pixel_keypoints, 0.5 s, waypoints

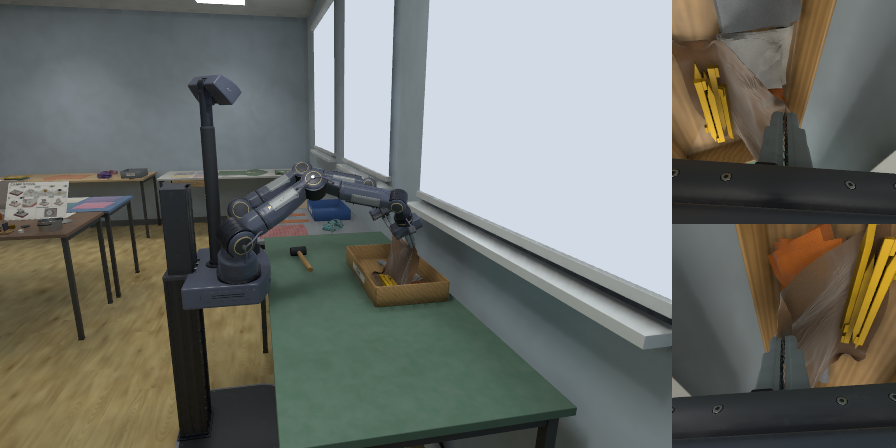R 298 78 1602, 33 72 61, -88 46 -6, 2. L 254 23 1814, 47 88 -10, 88 -46 7, 2. Base. Camera 688, 0 -97 -25

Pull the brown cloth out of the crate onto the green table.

R565486490569520493567521493 L540463497552499494547501494 B500500500
